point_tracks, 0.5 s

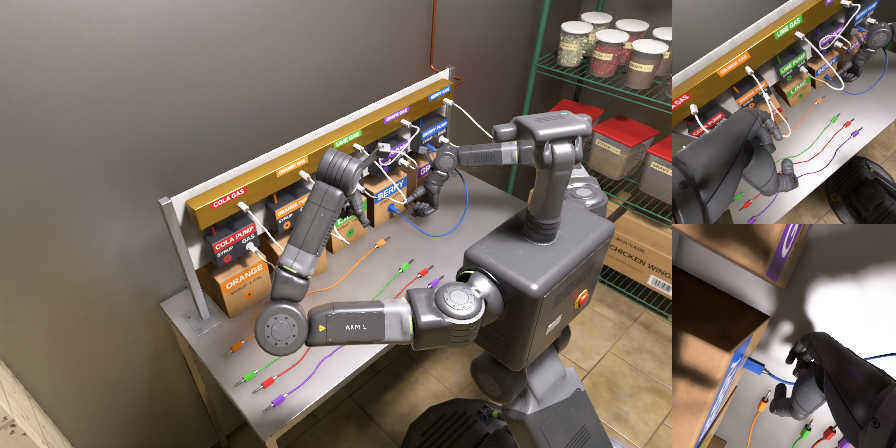R 231 -38 1650, -76 65 7, 44 44 78, 19, tips 17 23 106, 17 71 107, 6 43 72, -10 40 63, -22 40 56. L 51 -8 1130, 39 72 57, 42 41 -81, 18, tips 17 -24 106, 17 -70 108, 6 -43 74, -10 -40 66, -22 -39 59. Base. Camera 1103, -6 -76 -64
0: (433.9, 187.4, 1.642)
1: (403.6, 208.6, 1.635)
2: (407.5, 214.0, 1.665)
3: (0.017, 0.023, 0.106)
4: (0.017, 0.071, 0.107)
5: (0.006, 0.043, 0.072)
6: (-0.010, 0.040, 0.063)
7: (-0.022, 0.040, 0.056)
10: (337.1, 177.9, 1.062)
11: (361.9, 222.7, 1.115)
12: (354.1, 215.9, 1.146)
13: (0.017, -0.024, 0.106)
14: (0.017, -0.070, 0.108)
15: (0.006, -0.043, 0.074)
16: (-0.010, -0.040, 0.066)
17: (-0.022, -0.039, 0.059)
base: (0.000, 0.000, 0.000)

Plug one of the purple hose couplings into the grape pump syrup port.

0: (449.8, 193.3, 1.602)
1: (418.8, 215.0, 1.595)
2: (422.5, 220.4, 1.625)
4: (0.017, 0.070, 0.107)
5: (0.007, 0.044, 0.074)
6: (-0.010, 0.040, 0.066)
7: (-0.021, 0.039, 0.060)
10: (371.0, 193.1, 1.149)
11: (393.5, 234.5, 1.198)
12: (383.9, 229.5, 1.228)
13: (0.016, -0.023, 0.106)
